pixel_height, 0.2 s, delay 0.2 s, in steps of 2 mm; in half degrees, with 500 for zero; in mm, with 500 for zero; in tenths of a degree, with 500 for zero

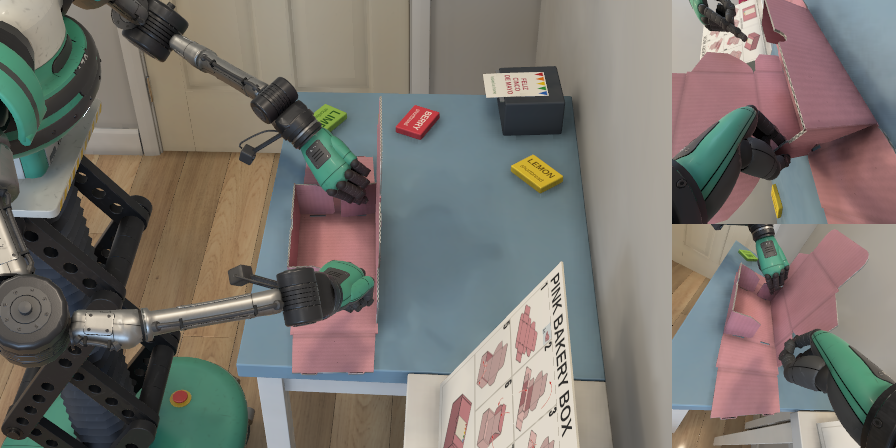R -51 1141 1057, 6 99 16, 42 -17 89, 0, tips 32 81 92, 21 106 124, 5 40 64, -10 38 59, -21 38 55. L -11 1181 1361, 64 75 15, -25 2 97, 0, tips 9 -38 123, 17 -49 124, 6 -45 62, -10 -43 56, -22 -41 51. Base. Camera 2080, -3 67 74, 100 5 0

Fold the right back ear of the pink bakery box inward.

R370347446517482493501t500501497i500503499m500500500r500500500l500500500 L362202443501500503501t510472488i505526485m500500500r500500500l500500500 B500500500
